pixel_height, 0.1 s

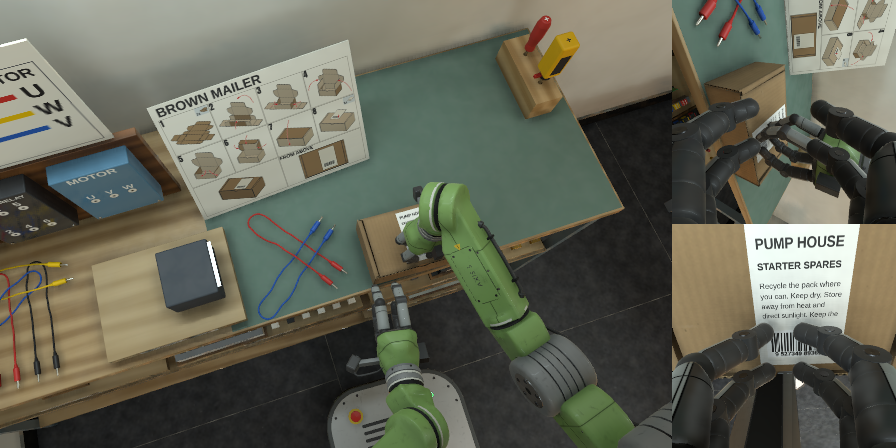R 177 1000 270, 0 100 0, 96 0 27, 15, tips 19 -15 147, 18 16 147, -18 15 147, -18 -15 147. L 92 915 147, -11 47 88, -6 -88 46, 40, tips 18 28 147, 18 -28 147, -18 -28 146, -18 28 147. Base. Camera 1092, 0 95 31, 100 0 0

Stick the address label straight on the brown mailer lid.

R419248082500500501499t499500499i500499500m500500500r500500500 L385299177500500500501t500500500i500499500m500499500r500500500 B500500500
